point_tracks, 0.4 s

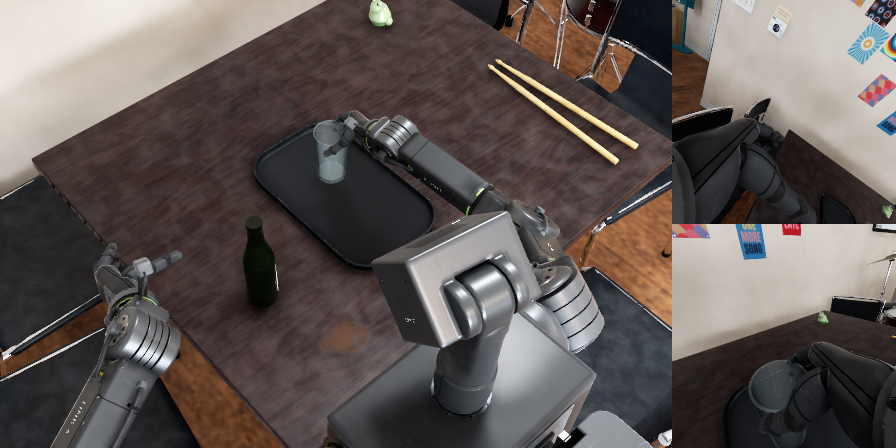R -9 -169 1685, -71 35 61, 15 -77 62, 66, tips 12 3 105, 17 84 106, 3 79 105, -10 77 102, -23 78 91. L -266 41 1167, 31 -47 83, 95 6 -32, 81, tips 13 10 103, 18 -89 104, 3 -89 105, -11 -90 102, -24 -88 86. Camera 1365, -1 -63 -78
0: (375.0, 111.9, 1.612)
1: (327.0, 153.4, 1.658)
2: (333.6, 123.0, 1.712)
3: (0.012, 0.003, 0.105)
4: (0.017, 0.084, 0.106)
5: (0.003, 0.079, 0.105)
6: (-0.010, 0.077, 0.102)
7: (-0.023, 0.078, 0.091)
10: (94.3, 300.1, 1.067)
11: (174.0, 255.6, 1.151)
12: (110.4, 250.4, 1.183)
13: (0.013, 0.010, 0.103)
14: (0.018, -0.089, 0.104)
15: (0.003, -0.089, 0.105)
16: (-0.011, -0.090, 0.102)
17: (-0.024, -0.088, 0.086)

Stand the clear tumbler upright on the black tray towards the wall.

0: (369.3, 120.2, 1.660)
1: (322.9, 154.8, 1.717)
2: (331.3, 130.8, 1.760)
3: (0.014, 0.035, 0.101)
4: (0.017, 0.074, 0.108)
5: (0.003, 0.066, 0.104)
10: (94.1, 300.4, 1.067)
11: (174.0, 255.8, 1.150)
12: (110.3, 250.4, 1.183)
